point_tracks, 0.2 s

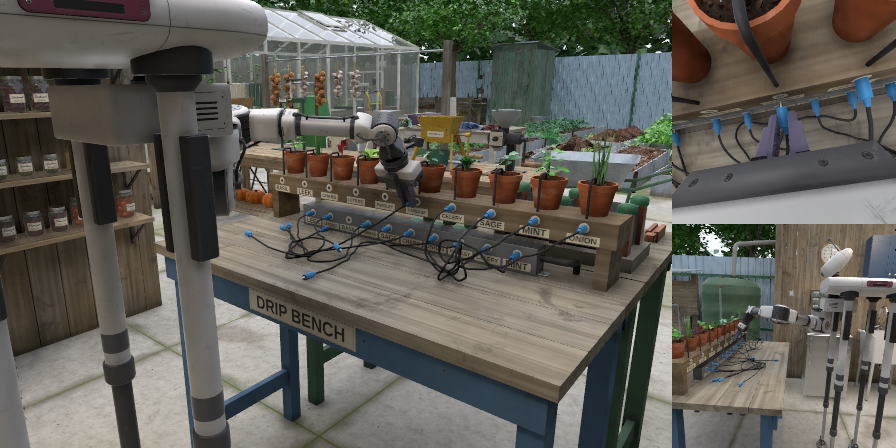R 190 -59 1352, 34 73 59, 75 16 -64, 12. Base. Camera 438, -1 -97 -26
0: (395.4, 163.5, 1.282)
1: (402.7, 199.7, 1.363)
2: (413.2, 201.3, 1.342)
base: (0.000, 0.000, 0.000)

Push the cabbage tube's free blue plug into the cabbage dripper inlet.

0: (397.9, 162.6, 1.289)
1: (407.0, 198.9, 1.366)
2: (413.6, 199.9, 1.353)
